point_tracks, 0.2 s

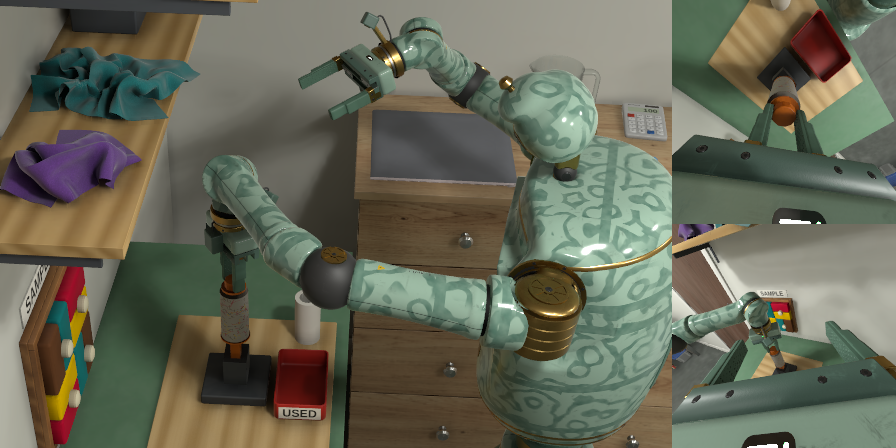R -27 -223 1955, -86 48 -19, -45 -53 72, 110. L -179 96 1960, -3 82 57, 51 50 -69, 30. Base. Camera 1481, 3 -81 -58
0: (378.3, 64.5, 1.978)
1: (336.6, 112.3, 1.908)
2: (303.7, 79.3, 2.002)
10: (230.6, 221.6, 1.891)
11: (239.0, 285.6, 1.942)
12: (226.0, 270.0, 1.977)
base: (0.000, 0.000, 0.000)

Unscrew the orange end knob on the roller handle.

0: (378.3, 64.6, 1.978)
1: (336.6, 112.3, 1.908)
2: (303.7, 79.3, 2.002)
10: (230.3, 221.4, 1.891)
11: (237.2, 279.4, 1.956)
12: (227.3, 275.5, 1.964)
